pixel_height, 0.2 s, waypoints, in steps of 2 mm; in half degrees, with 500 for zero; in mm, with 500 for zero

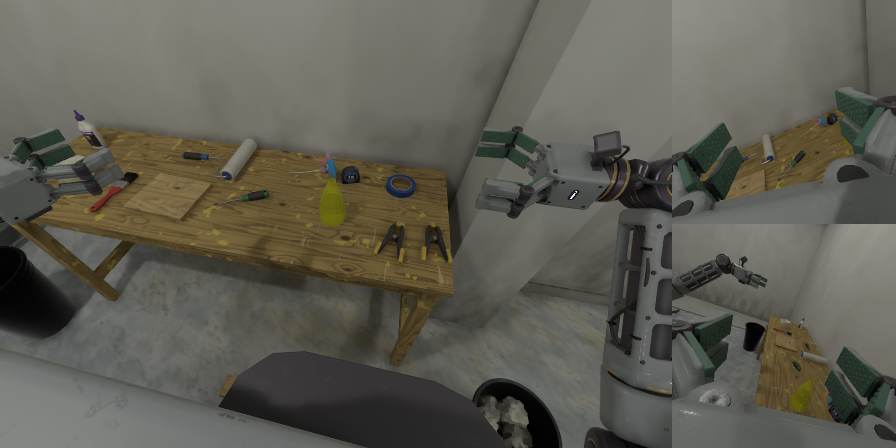R 223 263 358, -95 7 29, 29 -8 96, 112. L -414 269 406, 42 7 90, 90 4 -43, 112. Camera 1509, 0 74 67, 100 0 0

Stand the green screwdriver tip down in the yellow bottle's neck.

R474174614 L095159611500500500500
